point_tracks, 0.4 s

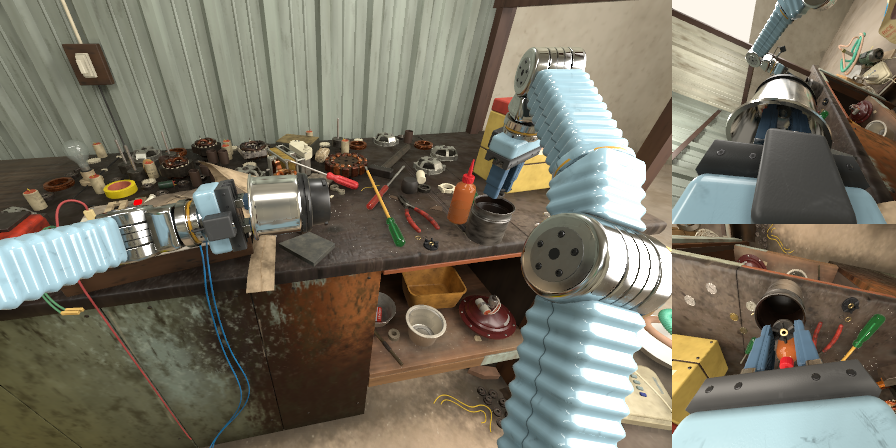R 340 -76 610, 4 72 69, -86 38 -35, 29. L -69 -29 436, 97 -19 11, 13 90 42, 20. Camera 417, 0 -82 -57
0: (520.1, 133.2, 0.527)
1: (504.9, 182.7, 0.619)
2: (489.2, 190.7, 0.602)
10: (206.7, 218.8, 0.423)
11: (291.3, 215.8, 0.445)
12: (286.1, 190.9, 0.428)

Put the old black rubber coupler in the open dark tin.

0: (519.6, 134.7, 0.540)
1: (500.9, 186.5, 0.624)
2: (494.7, 189.5, 0.617)
10: (206.7, 218.6, 0.422)
11: (290.8, 212.7, 0.442)
12: (286.7, 193.6, 0.429)
